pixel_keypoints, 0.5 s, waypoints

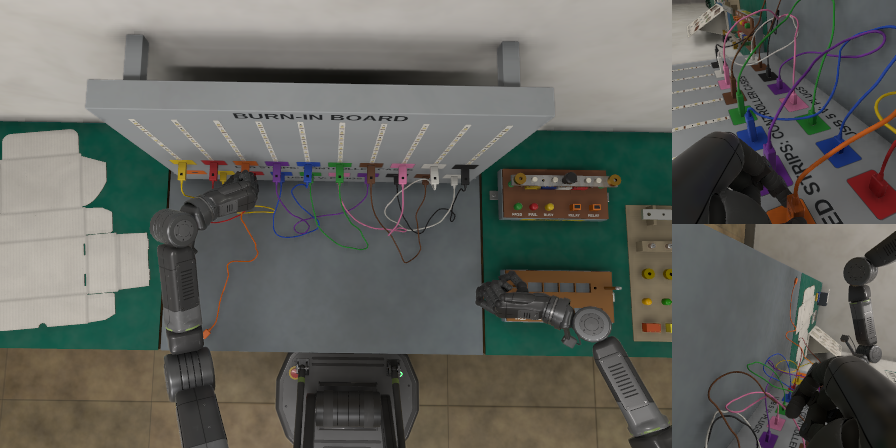R 347 122 1108, -34 -66 67, -91 41 -6, 16, tips 17 25 106, 17 69 108, 7 44 74, -10 40 66, -21 39 60. L -207 -108 1110, 3 -72 70, -99 -13 -9, 3, tips 19 -36 124, 17 -61 125, 7 -45 62, -10 -43 56, -22 -42 51. Base. Camera 1275, 1 -13 -99

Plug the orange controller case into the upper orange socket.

R684641500660572501643584500m500500500r500500500l501500501 L398470492404420499411422499t501469485i505533484m500500500r500500500l501500501 B500500500
